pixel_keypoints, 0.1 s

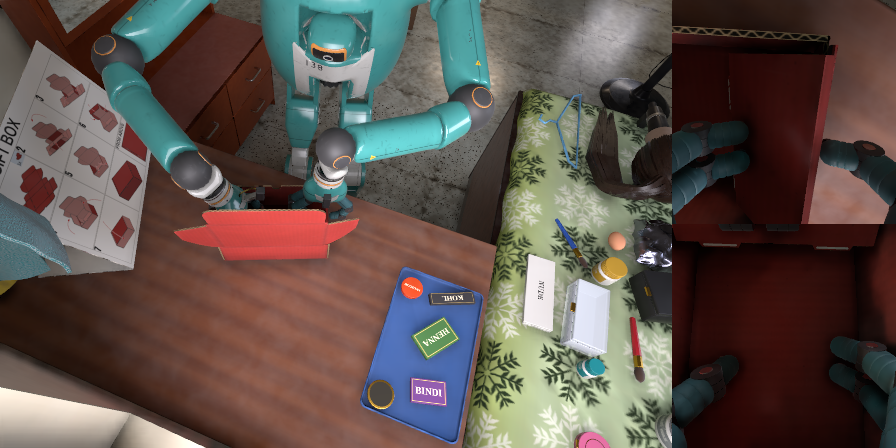R -169 12 882, 41 47 78, 11 83 -55, 70, tips 0 -44 144, 12 43 146, -12 43 145. L -41 -16 877, -18 51 84, 98 3 18, 48, tips 0 33 130, 12 -32 131, -12 -32 130. Base. Camera 796, 6 -51 -86

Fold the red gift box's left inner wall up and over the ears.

R395471514427487509427529521t500502500i500500500m500496502 L492447512497493510472491512t500497500i500503499m500503499 B500500500
